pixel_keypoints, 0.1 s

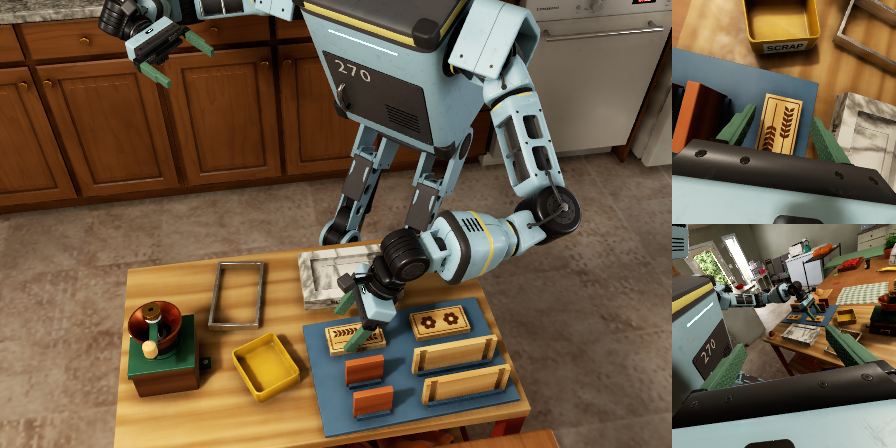R -304 -324 1353, 77 57 -28, -63 64 -45, 110. L 19 196 1255, -48 68 55, -20 -70 69, 76. Base. Camera 1081, 0 -70 -71

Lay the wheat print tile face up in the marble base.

R311220500 L535604507499633506510693506 B500500500
